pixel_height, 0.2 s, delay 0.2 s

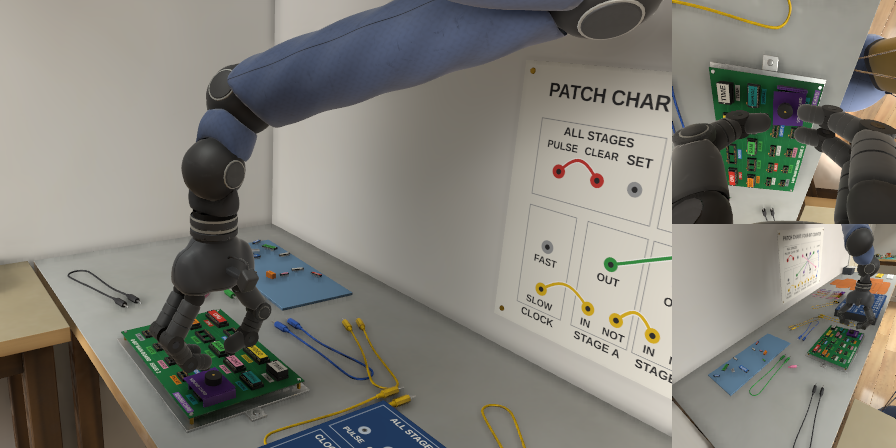R -147 438 777, -1 100 3, -77 1 -64, 29, tips 0 -27 159, 15 25 160, -15 24 160. Camera 507, 1 30 95, 100 -4 0

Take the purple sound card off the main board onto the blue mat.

R213357068501500500499t500501499i500500500m500500500
